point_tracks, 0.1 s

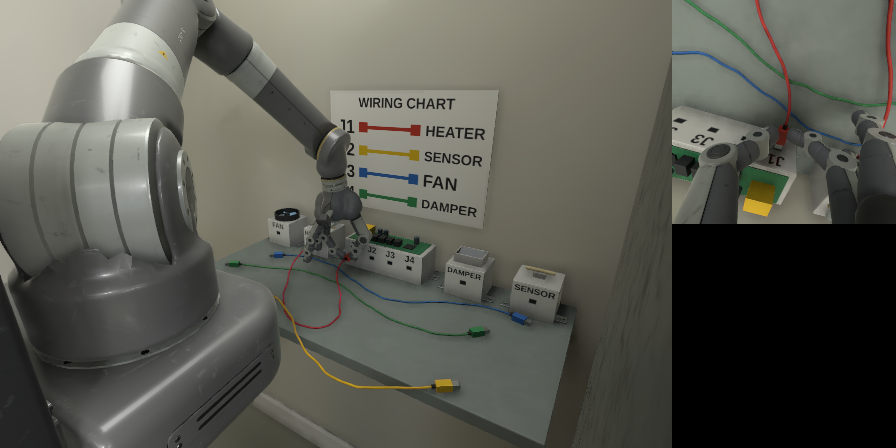R 26 71 979, 16 89 43, -92 -3 40, 9, tips 0 -19 175, 30 97 176, 0 14 176, -30 95 176. Base. Camera 467, -2 -94 -35
0: (338.0, 207.8, 0.927)
1: (350.8, 251.5, 0.973)
2: (340.1, 250.8, 0.985)
3: (0.000, -0.019, 0.175)
4: (0.030, 0.097, 0.176)
5: (0.000, 0.014, 0.176)
6: (-0.030, 0.095, 0.176)
base: (0.000, 0.000, 0.000)

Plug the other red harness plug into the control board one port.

0: (338.9, 207.4, 0.930)
1: (350.0, 250.8, 0.978)
2: (342.6, 250.3, 0.986)
3: (0.000, 0.007, 0.162)
5: (0.000, -0.022, 0.157)
6: (-0.030, 0.094, 0.176)
